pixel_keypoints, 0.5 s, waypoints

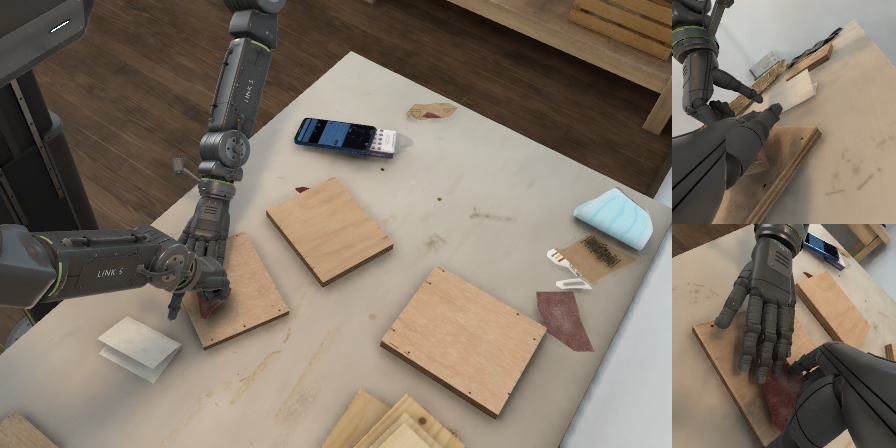R -222 121 1075, -19 71 67, 66 -42 63, 61, tips 13 -11 103, 13 89 104, 5 37 62, -8 34 55, -18 33 50. L -245 64 1180, -20 82 54, 3 -55 84, 25, tips 47 -87 63, 22 -120 81, 4 -129 86, -15 -121 81, -33 -102 74. Camera 978, 5 -61 -79

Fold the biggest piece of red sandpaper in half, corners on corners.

R364535503341629504378594501t500500500i500499500m500500499l500500500 L364472506362547503357566507t500500500m500500500r501501501l499499498
